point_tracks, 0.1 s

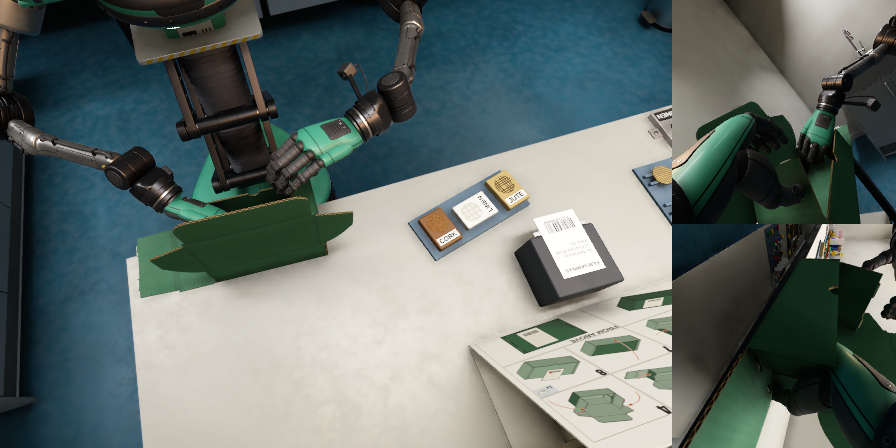R -220 69 736, 15 96 25, 98 -17 4, 0, tips 15 38 124, 20 51 125, 4 50 124, -13 48 122, -27 49 109. L -79 -81 671, -53 64 56, 65 -11 75, 58, tips 15 -10 124, 21 -83 125, 4 -83 125, -13 -83 122, -27 -85 109. Base. Camera 1565, -2 -40 -92
0: (203.3, 197.6, 0.705)
1: (213.1, 260.3, 0.735)
2: (223.7, 258.5, 0.736)
3: (0.015, 0.038, 0.124)
4: (0.020, 0.051, 0.125)
5: (0.004, 0.050, 0.124)
6: (-0.013, 0.048, 0.122)
7: (-0.027, 0.049, 0.109)
10: (324.7, 121.0, 0.604)
11: (305.1, 175.5, 0.700)
12: (271.4, 176.5, 0.641)
13: (0.015, -0.010, 0.124)
14: (0.021, -0.083, 0.125)
15: (0.004, -0.083, 0.125)
16: (-0.013, -0.083, 0.122)
17: (-0.027, -0.085, 0.109)
base: (0.000, 0.000, 0.000)

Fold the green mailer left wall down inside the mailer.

0: (205.2, 202.0, 0.714)
1: (214.3, 263.6, 0.745)
2: (224.8, 261.8, 0.746)
3: (0.017, 0.058, 0.116)
4: (0.020, 0.040, 0.120)
5: (0.004, 0.047, 0.123)
6: (-0.012, 0.045, 0.120)
7: (-0.028, 0.048, 0.109)
10: (309.8, 130.9, 0.611)
11: (294.3, 184.0, 0.707)
12: (260.2, 185.6, 0.653)
13: (0.015, -0.012, 0.124)
16: (-0.013, -0.084, 0.122)
